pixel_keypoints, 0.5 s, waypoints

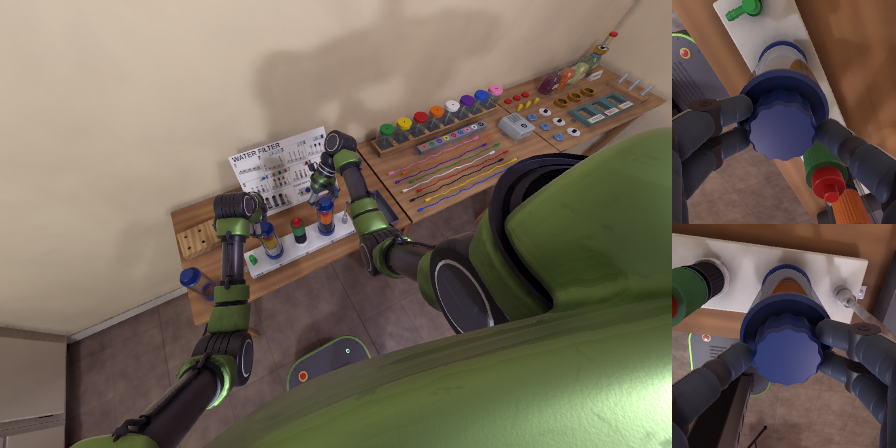R -43 -82 924, -1 50 86, 77 -54 32, 41, tips 0 -29 145, 12 29 146, -12 29 146. L -252 7 871, 0 50 87, 9 -86 50, 41, tips 0 30 144, 12 -28 147, -12 -29 146. Base. Camera 1009, 0 -50 -87

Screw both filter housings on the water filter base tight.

R486433500483468505492462495t500516495i500488497m500487497 L416473501428494495424510506t500487497i500511497m500511497 B500500500
